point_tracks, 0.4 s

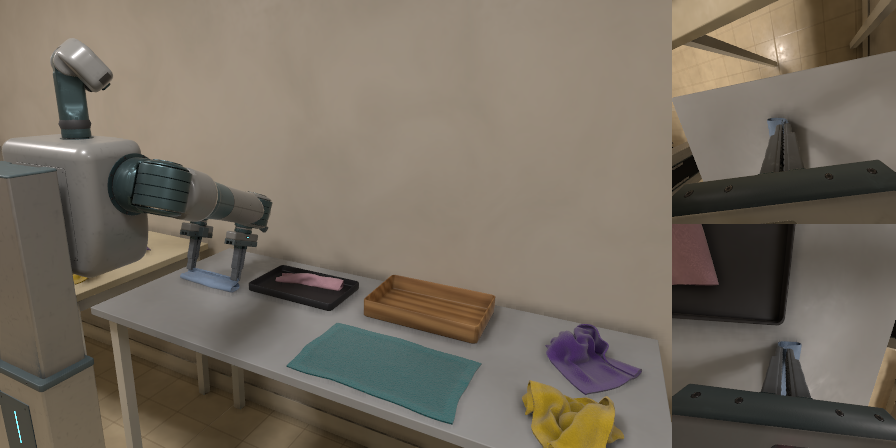R -368 195 1773, -16 99 -1, -49 -9 -87, 7. L -562 165 1877, -16 99 -1, 47 9 88, 2. Base. Camera 1532, 1 -96 -28
0: (239.9, 243.9, 1.774)
1: (237.1, 276.2, 1.785)
2: (232.1, 276.2, 1.761)
10: (195.4, 235.0, 1.879)
11: (192.4, 265.5, 1.887)
12: (188.1, 265.4, 1.868)
base: (0.000, 0.000, 0.000)

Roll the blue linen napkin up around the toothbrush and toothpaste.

0: (241.5, 243.6, 1.782)
1: (240.7, 275.2, 1.802)
2: (236.0, 275.9, 1.780)
10: (196.8, 234.5, 1.887)
11: (196.1, 264.5, 1.907)
12: (191.9, 265.0, 1.887)
